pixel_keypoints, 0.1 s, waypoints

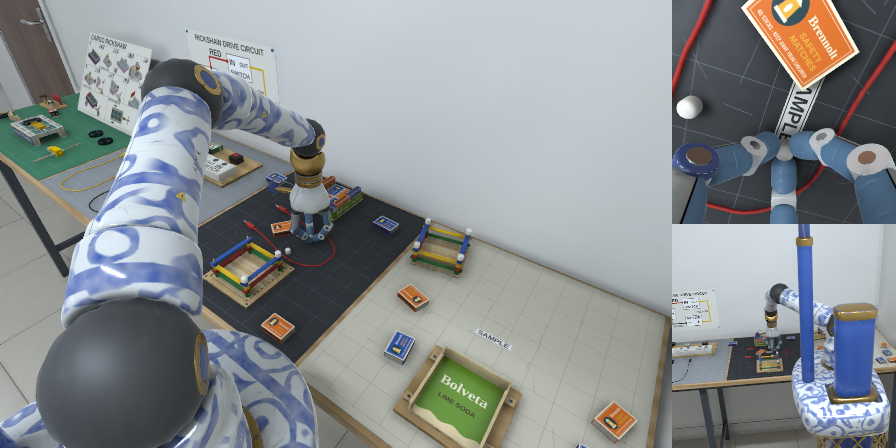R -59 27 949, 0 80 60, 75 -39 52, 8, tips 0 -12 146, 11 7 146, -10 5 145. Base. Camera 614, 0 -79 -61

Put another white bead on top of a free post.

R469427467468497472474492468t500510496i488493494m510494494 B499499500
